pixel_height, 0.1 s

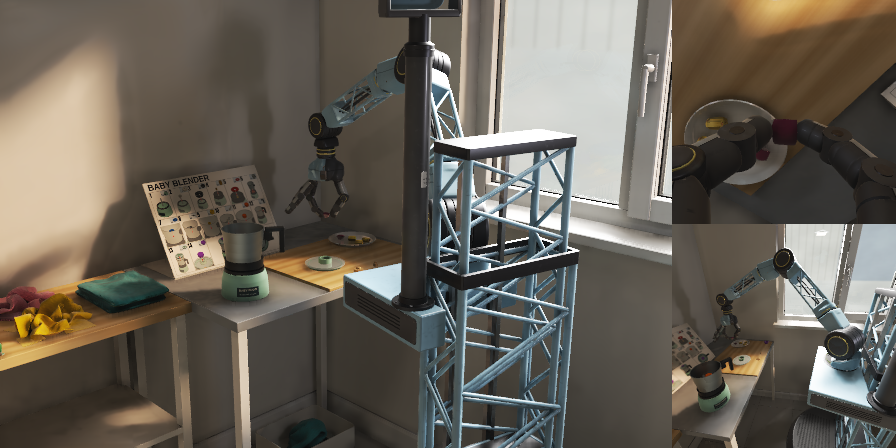R -32 636 2447, 1 100 1, -99 1 14, 17, tips 0 -22 176, 30 119 162, 0 19 178, -30 119 161. Base. Camera 776, 0 27 96, 100 0 0

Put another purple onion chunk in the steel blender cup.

R315208161499508500497t500502499i500503498m500498500r500501500 B500500500
